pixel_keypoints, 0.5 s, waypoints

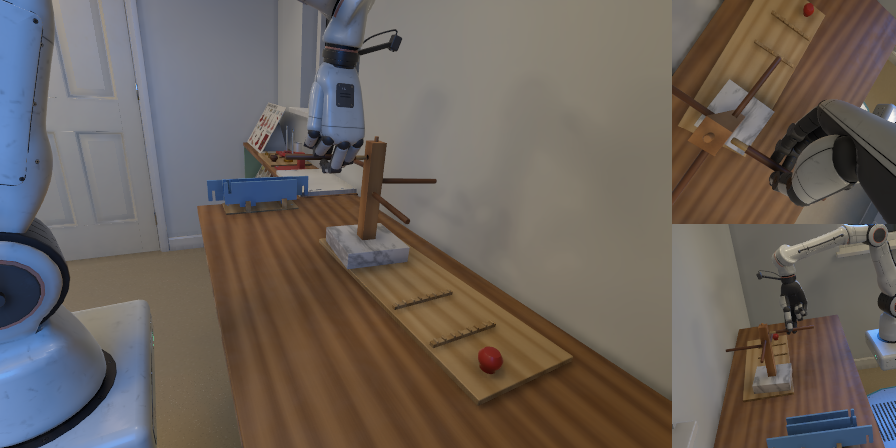R -14 -149 745, -30 40 87, 18 92 -36, 9, tips 21 51 176, 34 80 178, 9 81 178, -14 61 79, -31 59 72. Base. Camera 404, 6 -92 -38

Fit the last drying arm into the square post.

R516342504496391501498403505t500508498i499496499m500497499r500500500l501500500 B500500500
